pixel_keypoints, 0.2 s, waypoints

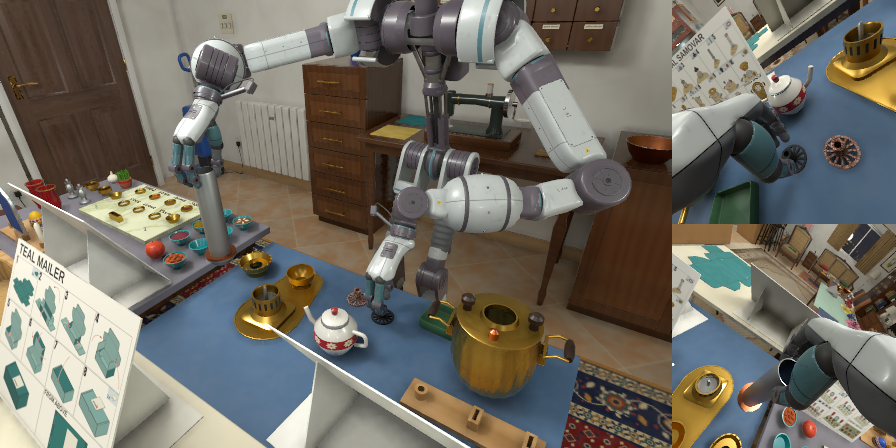R -309 -115 945, 4 87 49, -51 44 -74, 47, tips 22 25 153, 30 92 154, 6 93 154. L 116 192 1017, 5 87 49, 51 -44 74, 33, tips 21 -31 153, 30 -84 154, 5 -85 154. Base. Camera 662, -4 -87 -49

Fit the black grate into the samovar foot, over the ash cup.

R359349499378419493361430505t501528493i499481496m500489497 L545560508548610504541625510t500499500i500500500m500501500 B500500500
